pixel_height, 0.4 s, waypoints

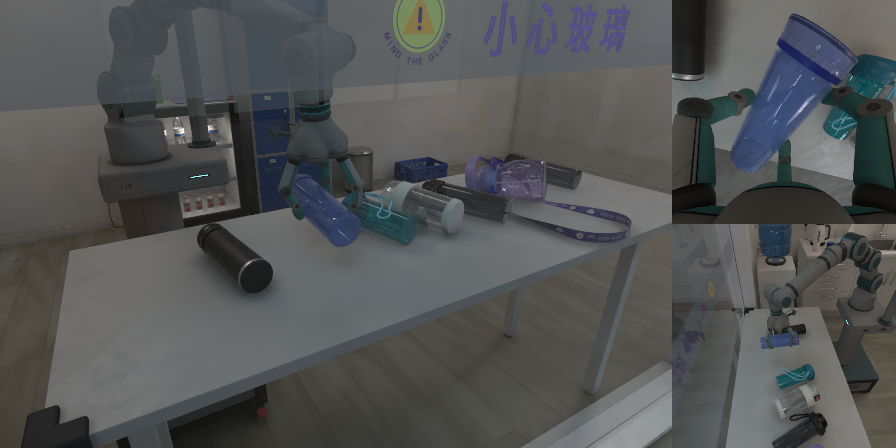R -31 299 797, 5 99 13, 87 -11 47, 98, tips 0 -54 180, 51 33 180, -53 32 179. Camera 434, -1 40 92, 100 2 0

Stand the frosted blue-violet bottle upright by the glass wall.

R322191164491468527485t500512498i497492499m502492499
